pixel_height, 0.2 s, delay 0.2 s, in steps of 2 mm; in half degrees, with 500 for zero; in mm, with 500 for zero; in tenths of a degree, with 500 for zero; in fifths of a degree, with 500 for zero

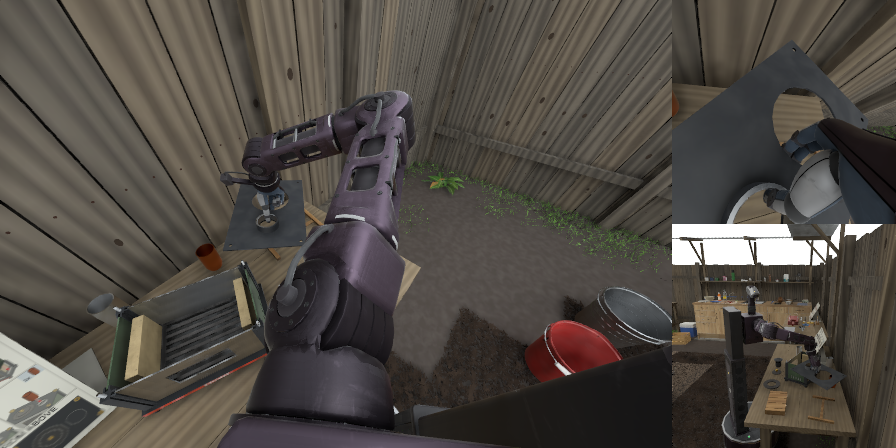R -188 441 452, -1 94 -35, -15 35 93, 22, tips 13 23 103, 20 60 105, 6 56 104, -9 36 47, -18 35 42. Base. Head -85 46. Camera 1373, 0 72 69, 100 0 0

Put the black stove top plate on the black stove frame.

R265215474503485501485t505527489i497480493m499490496r500500500l500500500 B500500500
